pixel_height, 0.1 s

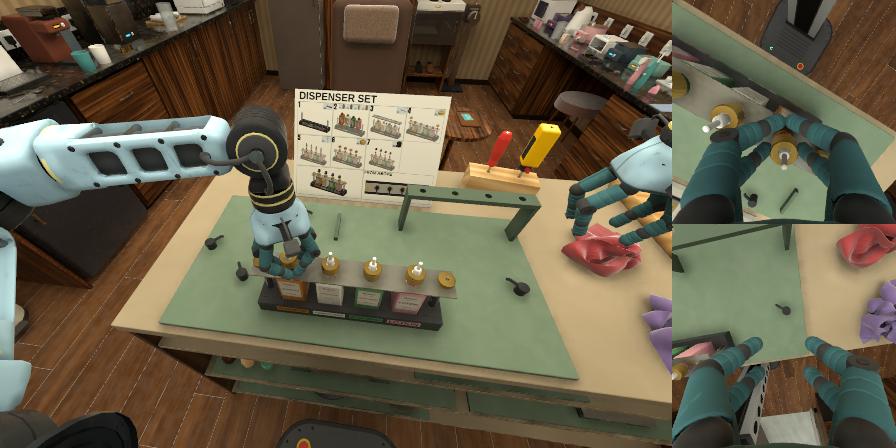R 398 290 260, 0 100 0, 96 0 -29, 43, tips 18 -30 131, 19 30 131, -19 30 131, -19 -30 131. L -78 380 247, 6 99 -13, -93 0 -38, 0, tips 19 9 128, 19 -6 127, -19 -21 131, -19 22 131. Base. Camera 547, 0 74 67, 100 0 0

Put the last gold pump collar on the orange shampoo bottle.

R600223258500500500501t500500500i500499500m500500500r500500500 L290263168499499500500t500503500i500497500m500512495r500487495 B500500500
